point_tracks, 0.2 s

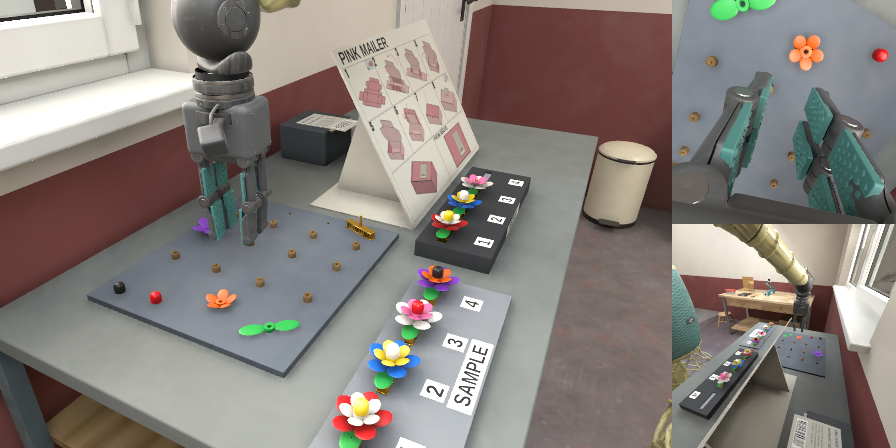R -118 -5 626, 1 88 47, -95 -14 27, 29. Base. Camera 404, 1 -88 -48
0: (226.9, 122.3, 0.569)
1: (255.9, 221.9, 0.619)
2: (219.0, 216.4, 0.632)
base: (0.000, 0.000, 0.000)

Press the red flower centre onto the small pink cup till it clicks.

0: (176.1, 129.4, 0.554)
1: (208.0, 231.8, 0.602)
2: (173.8, 223.5, 0.620)
